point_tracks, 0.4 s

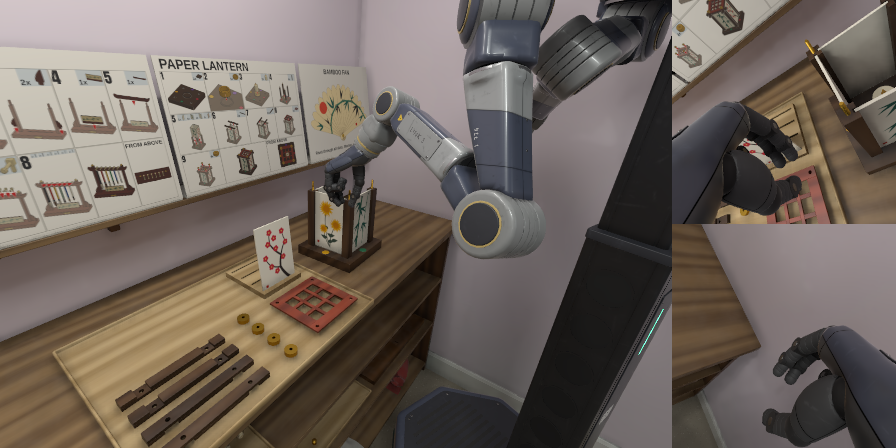R 449 -127 983, -3 91 42, 3 -42 91, 34, tips 15 23 125, 24 71 126, 6 71 125, -10 40 67, -21 39 60. L 22 -55 774, 0 92 40, 88 19 -44, 14, tips 15 -32 124, 23 -61 125, 6 -62 125, -10 -40 66, -21 -39 60. Base. Camera 498, 3 -91 -41
0: (495.9, 139.0, 0.933)
1: (490.2, 182.9, 0.959)
2: (483.2, 177.5, 1.008)
3: (0.015, 0.023, 0.125)
4: (0.024, 0.071, 0.126)
5: (0.006, 0.071, 0.125)
6: (-0.010, 0.040, 0.067)
7: (-0.021, 0.039, 0.060)
10: (345.1, 147.6, 0.726)
11: (351.2, 200.6, 0.766)
12: (338.2, 198.3, 0.781)
13: (0.015, -0.032, 0.124)
14: (0.023, -0.061, 0.125)
15: (0.006, -0.062, 0.125)
16: (-0.010, -0.040, 0.066)
17: (-0.021, -0.039, 0.060)
base: (0.000, 0.000, 0.000)

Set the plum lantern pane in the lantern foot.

0: (495.9, 139.2, 0.934)
1: (490.2, 183.1, 0.959)
2: (483.2, 177.6, 1.008)
6: (-0.010, 0.041, 0.066)
10: (327.1, 142.6, 0.718)
11: (334.8, 196.6, 0.756)
12: (322.1, 194.5, 0.773)
14: (0.023, -0.061, 0.126)
base: (0.000, 0.000, -0.001)
